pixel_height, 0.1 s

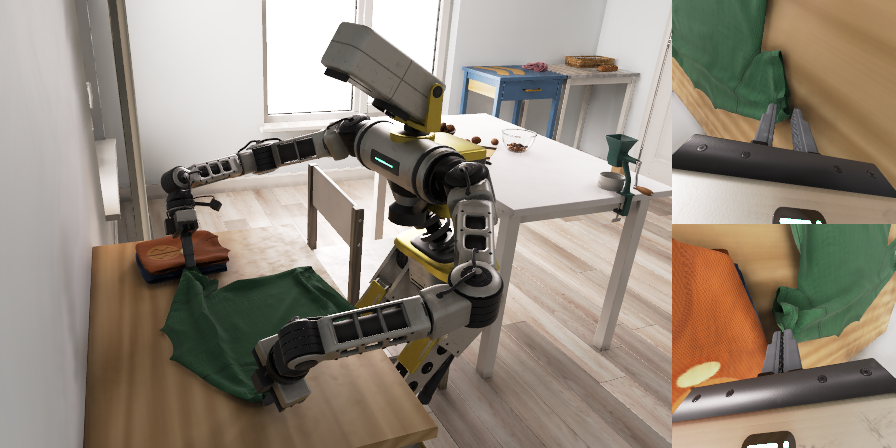R -334 661 1231, 22 82 -52, 37 -56 -74, 3. L -102 683 800, -32 83 46, 48 56 -67, 22. Base. Camera 710, 1 41 91, 100 -3 0

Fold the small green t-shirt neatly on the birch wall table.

R189262049500500500499 L269390035500498499500 B500500500
